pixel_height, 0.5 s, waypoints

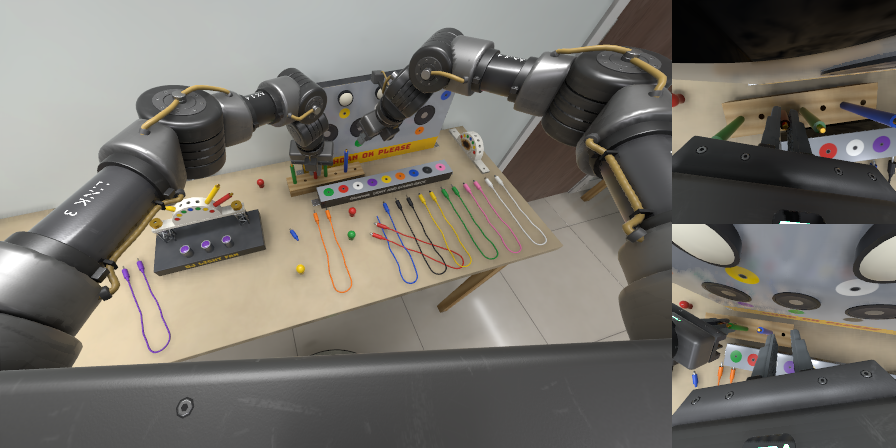R 81 485 588, -30 86 40, 80 0 61, 20. L -62 583 558, 1 97 26, 100 0 -5, 11. Base. Camera 642, 0 84 54, 100 0 0

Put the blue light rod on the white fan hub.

R361137157 L306157134501506497489 B500500500
